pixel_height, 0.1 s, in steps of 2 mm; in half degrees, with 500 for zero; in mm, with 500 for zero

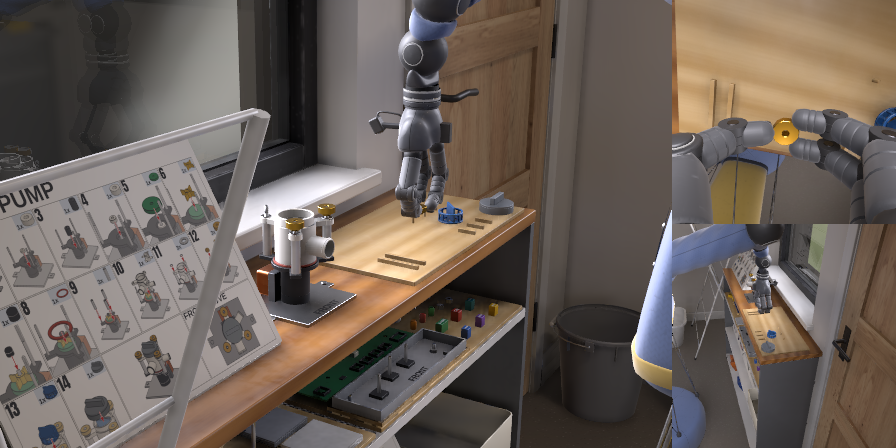R 137 499 1564, 0 100 0, 39 0 92, 15, tips 0 -21 159, 15 17 160, -15 16 160. Camera 1427, 0 32 95, 100 0 0

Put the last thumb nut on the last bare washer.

R395206474500496500485t500502499i500497499m500498499
